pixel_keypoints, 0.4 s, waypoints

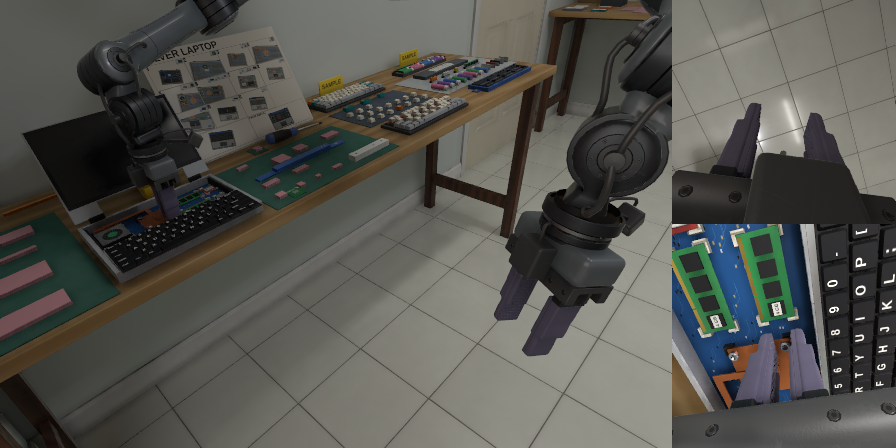R -337 -26 855, 8 83 55, 68 36 -64, 15. L 208 114 466, -17 86 48, -26 -51 82, 43. Base. Camera 446, -8 -83 -55

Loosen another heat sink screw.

R316400499334475502337486497 L732516500 B500500500
